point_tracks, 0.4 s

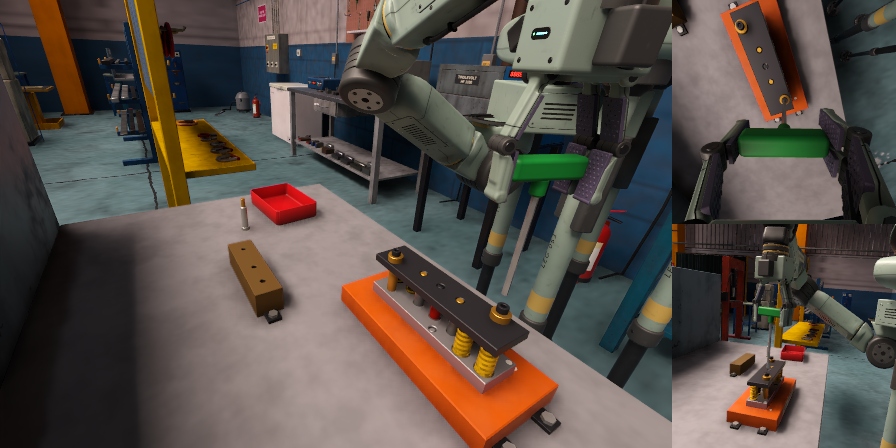R 192 -38 308, -3 89 45, 98 -5 18, 74. Base. Camera 364, 3 -89 -45
0: (586.8, 35.9, 0.254)
1: (494.1, 184.0, 0.300)
2: (581.2, 180.9, 0.316)
base: (0.000, 0.000, 0.000)

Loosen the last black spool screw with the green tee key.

0: (559.9, 29.5, 0.266)
1: (473.4, 165.1, 0.335)
2: (566.8, 179.3, 0.304)
